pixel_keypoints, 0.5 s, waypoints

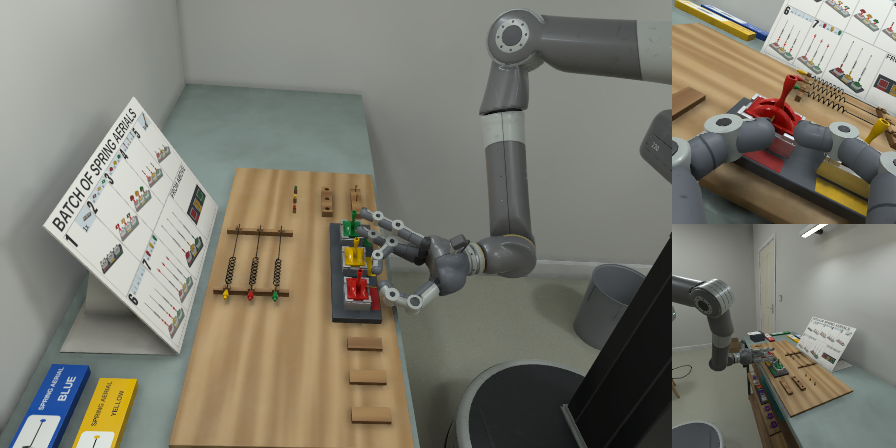R 75 100 942, -97 17 -19, -25 -82 52, 14, tips 0 -19 158, 30 125 157, 0 18 160, -30 124 157. Base. Camera 708, 8 -79 -60

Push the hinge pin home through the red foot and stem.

R587559499530588499526569496t500500500i500499501m500501500r500500499 B500500500
